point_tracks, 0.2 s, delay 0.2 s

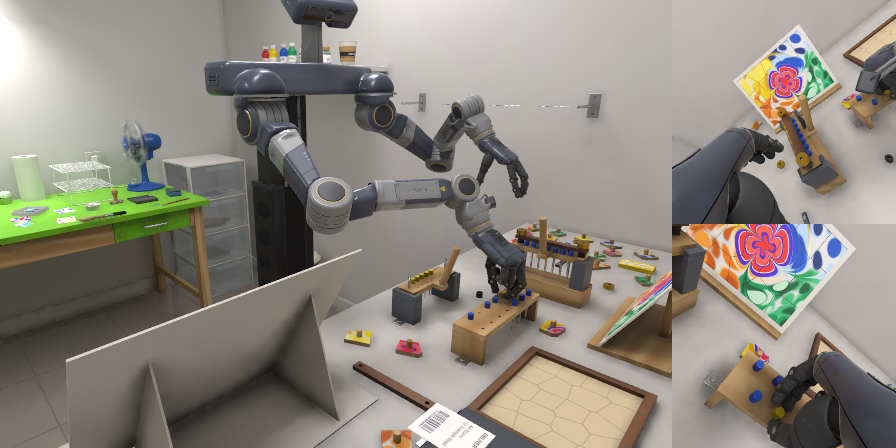R 368 146 965, 0 96 29, 72 20 -66, 14, tips 15 32 124, 24 61 125, 6 61 125, -10 40 66, -22 39 60. L 432 -92 1170, 0 96 29, -71 -20 67, 96, tips 15 12 123, 21 -106 124, 4 -106 125, -13 -107 122, -28 -104 102. Base. Camera 509, -1 -96 -29
0: (507.5, 237.6, 0.930)
1: (494.1, 286.7, 0.977)
2: (509.0, 291.3, 0.954)
3: (0.015, 0.032, 0.124)
4: (0.024, 0.061, 0.125)
5: (0.006, 0.061, 0.125)
6: (-0.010, 0.040, 0.066)
7: (-0.022, 0.039, 0.060)
10: (501.1, 143.5, 1.135)
11: (476.2, 185.6, 1.209)
12: (517.8, 192.0, 1.131)
13: (0.015, 0.012, 0.123)
14: (0.021, -0.106, 0.124)
15: (0.004, -0.106, 0.125)
16: (-0.013, -0.107, 0.122)
17: (-0.028, -0.104, 0.102)
base: (0.000, 0.000, 0.000)

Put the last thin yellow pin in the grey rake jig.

0: (507.6, 238.1, 0.930)
1: (496.3, 287.8, 0.973)
2: (507.1, 291.1, 0.957)
3: (0.015, 0.037, 0.124)
4: (0.023, 0.056, 0.125)
5: (0.006, 0.057, 0.125)
7: (-0.021, 0.039, 0.060)
10: (501.1, 143.5, 1.135)
11: (476.2, 185.5, 1.209)
12: (517.9, 192.0, 1.131)
